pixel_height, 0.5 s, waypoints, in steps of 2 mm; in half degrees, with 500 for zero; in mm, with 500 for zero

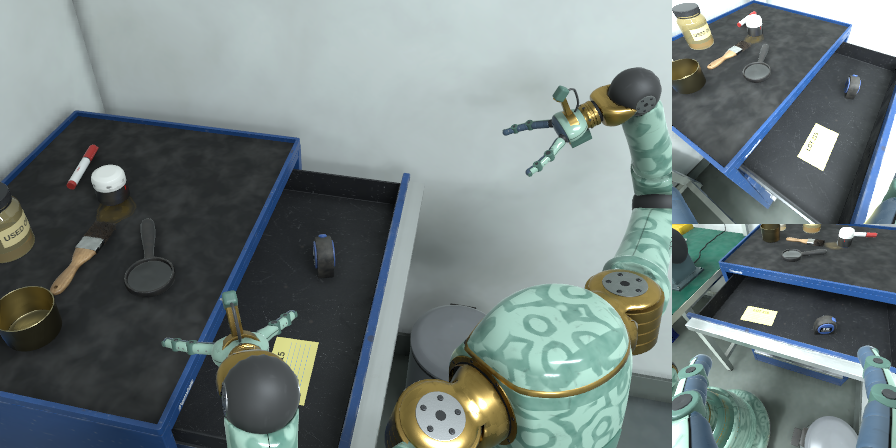R 270 518 744, -86 50 -10, -14 -4 99, 83, tips 0 -49 96, 0 49 97. L -122 539 433, -32 48 82, 94 6 33, 83, tips 0 70 83, 0 -68 84. Camera 1609, 0 67 75, 100 0 0

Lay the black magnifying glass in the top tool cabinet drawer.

R519149546500500500500 L216321527501508498500t500489508i500508506
